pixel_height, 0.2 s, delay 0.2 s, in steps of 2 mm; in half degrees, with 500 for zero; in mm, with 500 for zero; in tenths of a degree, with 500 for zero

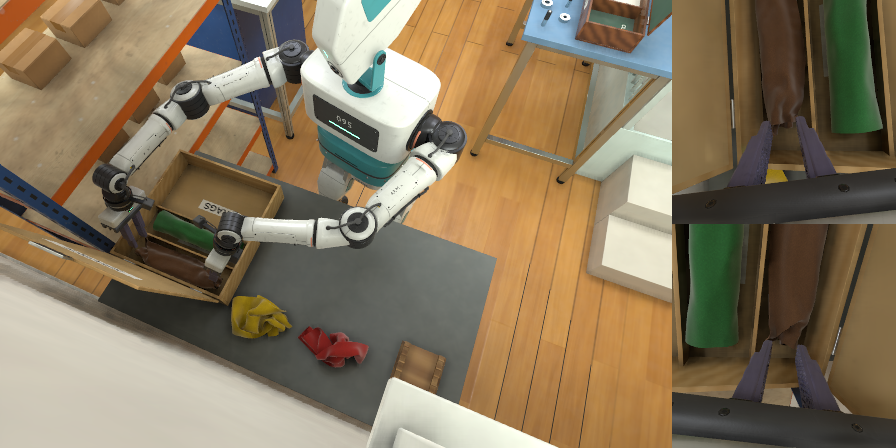R -619 1096 445, -15 96 -23, -36 -27 -89, 33. L -366 1099 341, -39 91 -14, 29 26 92, 33. Base. Camera 1983, -2 91 41, 100 2 0

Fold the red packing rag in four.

R133226472500500500500 L219261469500500500500 B500500500
